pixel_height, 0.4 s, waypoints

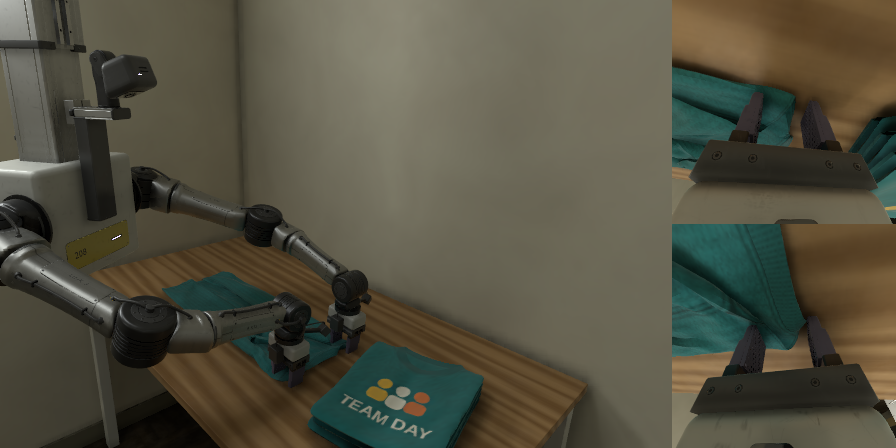R -101 674 953, -5 100 6, 70 8 -70, 53. L 40 675 1100, -6 100 6, 70 8 -71, 49. Base. Camera 690, 1 29 96, 100 -3 0

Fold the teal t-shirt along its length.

R284371013502500502488 L341340013502500503488
